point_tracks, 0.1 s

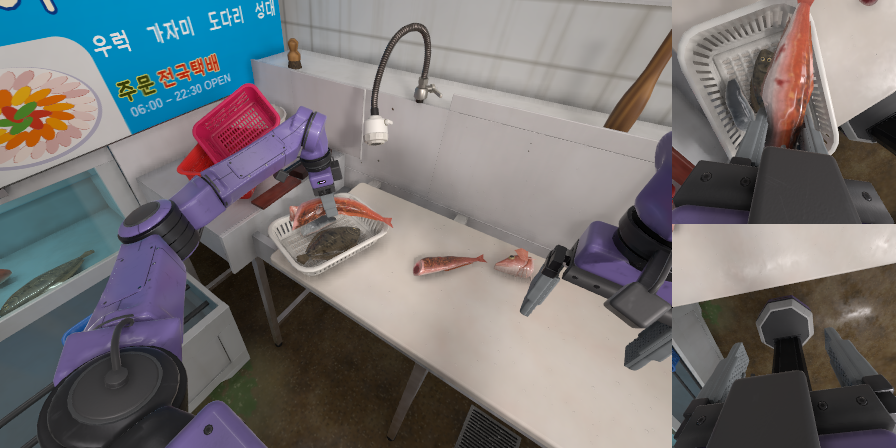R 277 116 351, 0 74 67, 79 41 -45, 94. L -14 -46 774, 21 71 67, 12 67 -74, 38. Camera 751, 0 -74 -67
0: (652.3, 254.1, 0.270)
1: (525.3, 298.9, 0.376)
2: (641.3, 355.3, 0.325)
10: (317.4, 164.6, 0.693)
11: (330.7, 212.0, 0.753)
12: (328.2, 197.6, 0.795)

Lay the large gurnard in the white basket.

0: (653.1, 254.5, 0.270)
1: (525.9, 299.2, 0.376)
2: (642.0, 355.7, 0.325)
10: (305.4, 161.0, 0.713)
11: (318.4, 207.1, 0.774)
12: (317.9, 194.4, 0.813)
